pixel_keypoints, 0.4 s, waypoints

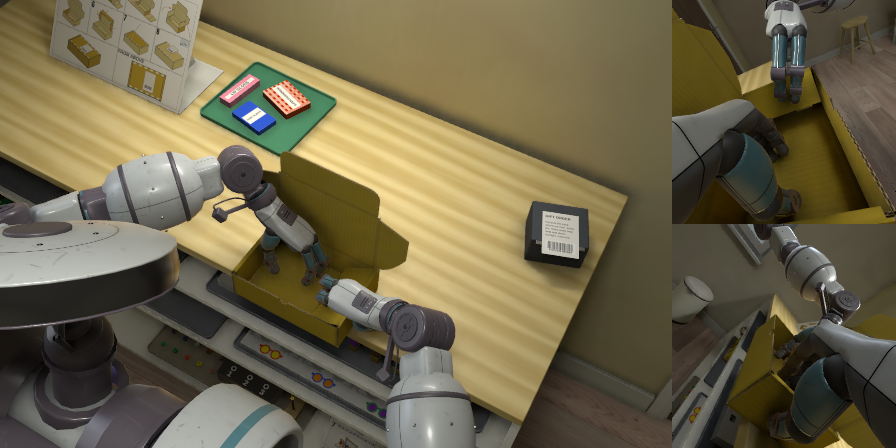R 14 166 1572, -14 18 97, -79 -61 0, 46, tips 20 23 153, 30 92 155, 5 87 154. L -93 98 1663, -4 73 68, -95 -24 21, 52, tips 21 -22 153, 30 -94 154, 6 -94 155. Base. Camera 2206, 3 -63 -78

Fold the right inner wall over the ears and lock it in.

R509612506518640502495617507t501507499i500495499m501497499 L455511505437566504472581504t502500500i500500500m500497502 B500500500
